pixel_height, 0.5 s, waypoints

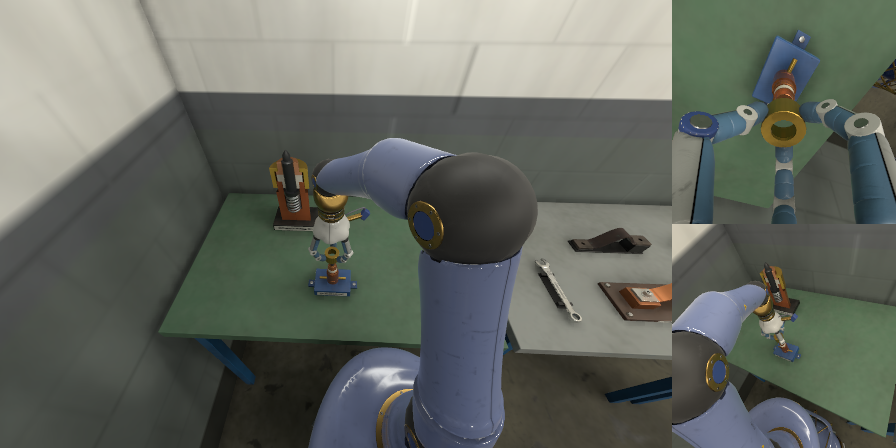R -10 560 414, 0 100 0, -11 0 -99, 34, tips 0 -25 146, 21 12 146, -22 13 146. Base. Camera 724, 0 73 68, 100 0 0

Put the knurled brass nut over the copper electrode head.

R332259134500500502485t500514494i480489490m520489490
